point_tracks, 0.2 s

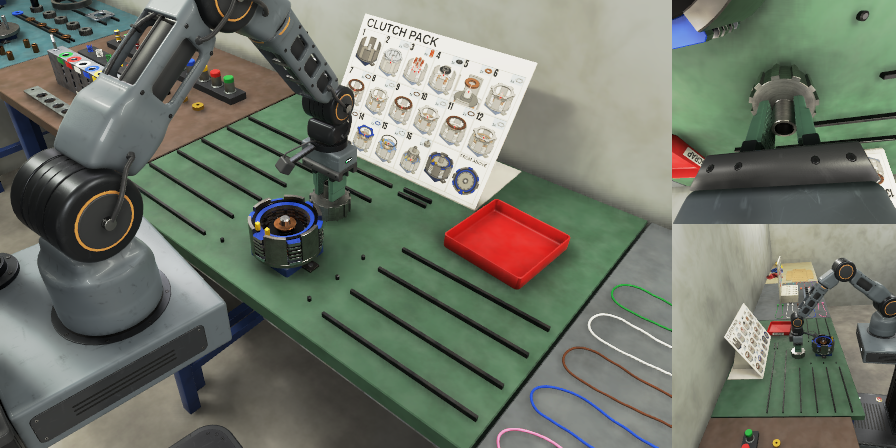R -12 -69 1138, 1 78 62, -74 -41 53, 26. Base. Camera 703, -1 -78 -62
0: (328.0, 134.5, 1.063)
1: (337.6, 192.5, 1.126)
2: (320.4, 183.7, 1.150)
base: (0.000, 0.000, 0.000)

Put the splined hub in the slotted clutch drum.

0: (325.8, 122.1, 1.040)
1: (334.2, 181.0, 1.105)
2: (320.0, 173.8, 1.125)
